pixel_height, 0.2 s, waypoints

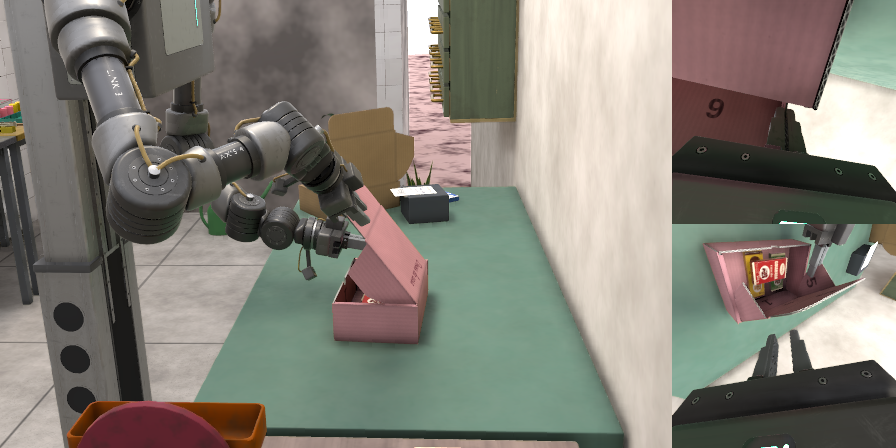R 26 404 1340, 45 69 57, -14 -57 81, 18. L 64 546 1570, 97 17 -17, 17 1 99, 2. Base. Camera 654, -1 30 95, 100 4 0

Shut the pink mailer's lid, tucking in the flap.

R361181274501500505500 L377245107500500501498 B500500500
